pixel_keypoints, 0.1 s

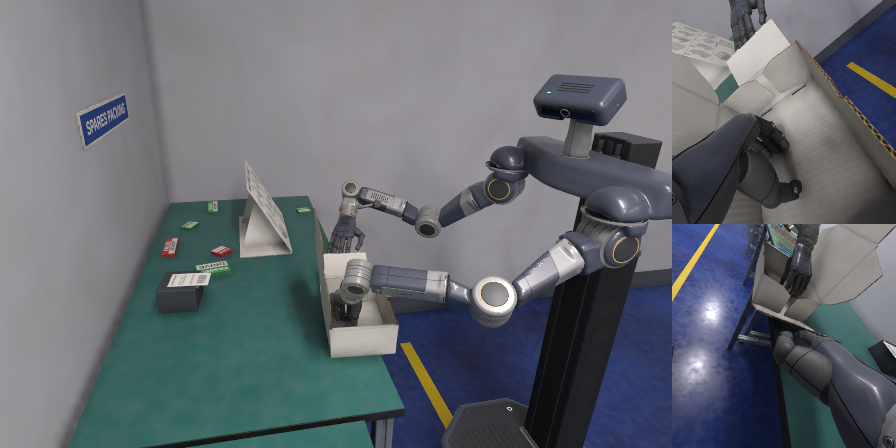R 48 113 1555, 5 97 26, -26 26 -93, 42, tips 53 88 74, 25 137 104, 4 153 102, -17 145 98, -39 124 84. L 39 273 1231, -2 93 38, 21 37 -90, 45, tips 15 -17 124, 21 -76 125, 4 -77 125, -13 -77 122, -28 -79 109. Base. Camera 1552, 1 -93 -38

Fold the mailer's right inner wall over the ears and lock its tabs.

R510496494514540498510551492t500500500i501506493m500500500r500499500l500501499 L514594502516659505510642499t500499500i500499501r500500500l500500500 B500500500
